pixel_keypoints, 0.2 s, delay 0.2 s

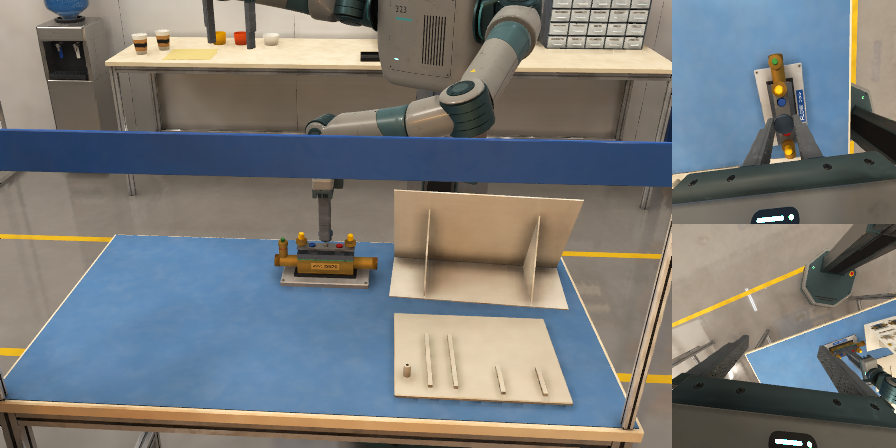R -281 -489 1789, 0 89 45, 83 25 -49, 128. L -27 18 1654, 0 89 45, 7 -45 89, 34. Base. Camera 889, 0 -89 -45

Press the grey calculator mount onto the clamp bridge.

R391157500375222500416231500 L488443501489503499487516504 B500500500
